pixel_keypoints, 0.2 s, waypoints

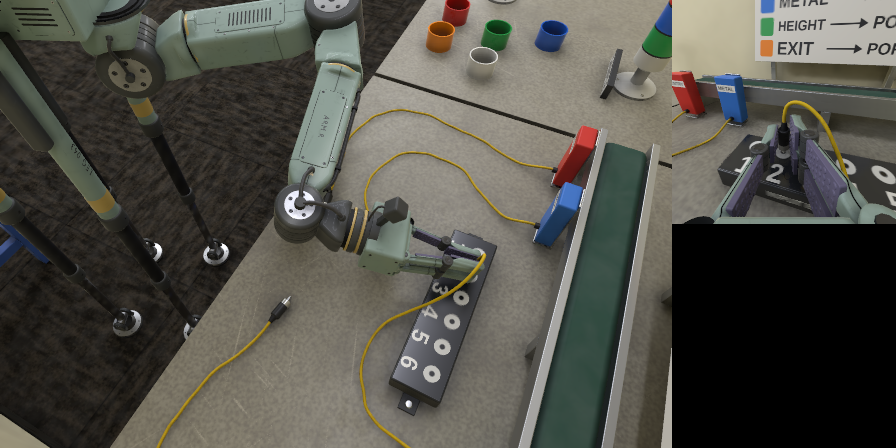R 184 54 640, 96 27 4, -21 81 -55, 14. Camera 634, -1 -55 -83

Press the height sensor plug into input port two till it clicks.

R547524508628549502626567514
